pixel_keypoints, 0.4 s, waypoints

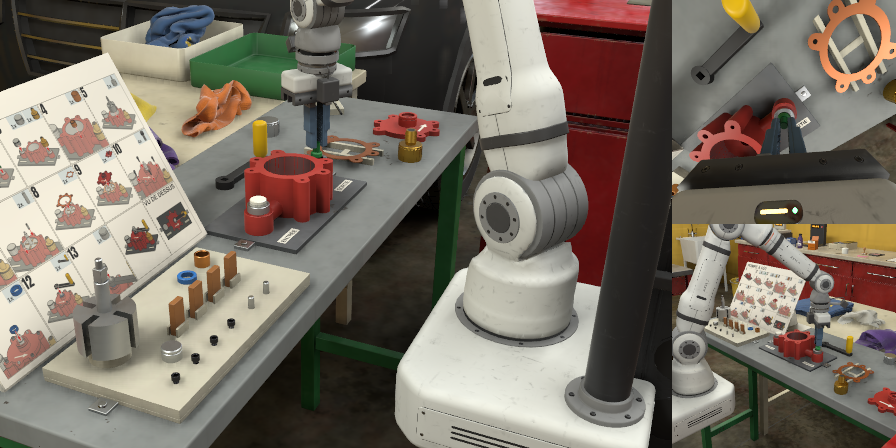R -33 -143 1410, -2 90 44, 84 -22 49, 10. Camera 558, 1 -90 -44

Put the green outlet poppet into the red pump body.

R480279503475383505485380502
